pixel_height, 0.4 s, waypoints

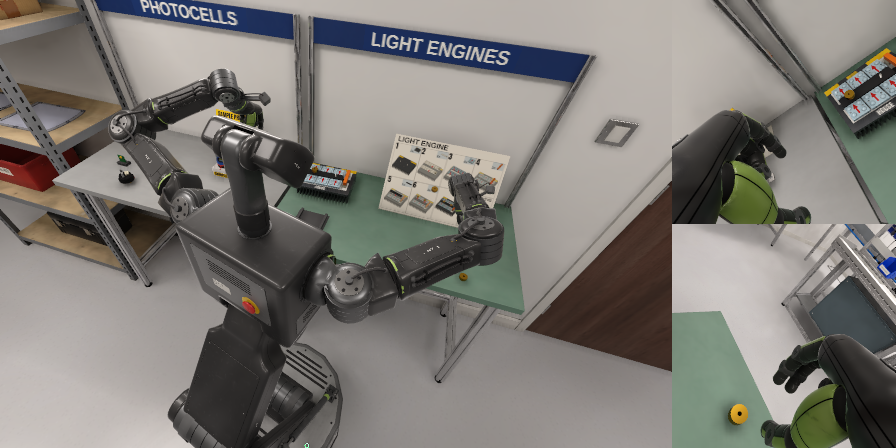R 463 750 648, 4 99 -10, 34 -11 -94, 36, tips 15 21 125, 24 72 125, 6 72 125, -10 40 66, -22 39 60. L -232 537 935, 0 100 -1, -23 -1 -97, 36, tips 15 -12 124, 15 -82 125, 6 -43 74, -10 -40 66, -22 -39 59. Base. Camera 870, 4 70 71, 100 -5 0

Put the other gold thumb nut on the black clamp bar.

R467265075507448505502t500499500i500501500m500500500r500500499l500500500 L255135334500500500501i500500500m500500500r500500500l500500500 B500500500
